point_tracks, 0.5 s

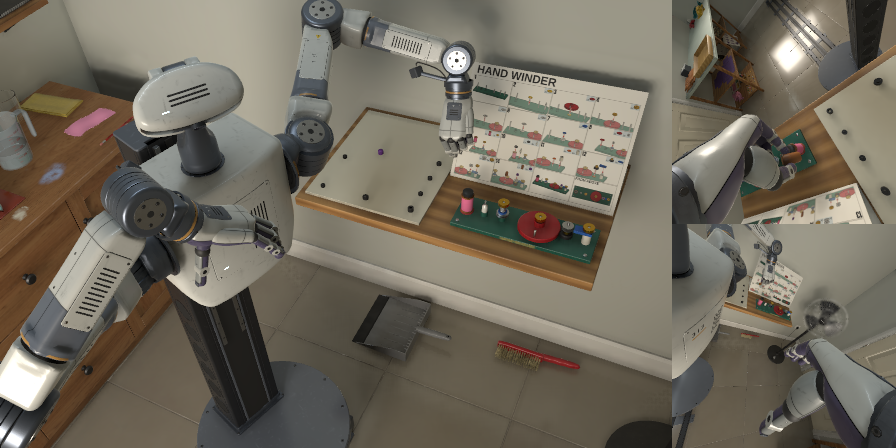R -153 56 1006, 8 71 70, 83 -44 35, 96, tips 15 -12 123, 21 106 124, 4 106 125, -13 107 122, -28 104 102. L 288 -182 1593, 30 52 80, 30 -85 44, 6, tips 16 -31 124, 16 -60 125, 7 -45 65, -10 -42 58, -21 -41 53. Base. Camera 1186, -9 -71 -70
0: (218.1, 202.1, 0.922)
1: (200.3, 277.9, 0.986)
2: (267.4, 242.5, 1.026)
3: (0.015, -0.012, 0.123)
4: (0.021, 0.106, 0.124)
5: (0.004, 0.106, 0.125)
6: (-0.013, 0.107, 0.122)
7: (-0.028, 0.104, 0.102)
10: (446.2, 114.9, 1.497)
11: (455.9, 143.1, 1.599)
12: (453.5, 151.8, 1.587)
13: (0.016, -0.031, 0.124)
14: (0.016, -0.060, 0.125)
15: (0.007, -0.045, 0.065)
16: (-0.010, -0.042, 0.058)
17: (-0.021, -0.041, 0.053)
base: (0.000, 0.000, 0.000)

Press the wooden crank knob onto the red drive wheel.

0: (218.1, 202.2, 0.922)
1: (200.3, 278.0, 0.986)
2: (267.5, 242.5, 1.026)
10: (461.9, 125.8, 1.459)
11: (465.8, 149.9, 1.568)
12: (467.4, 157.0, 1.559)
13: (0.017, -0.036, 0.123)
14: (0.016, -0.055, 0.124)
16: (-0.010, -0.042, 0.059)
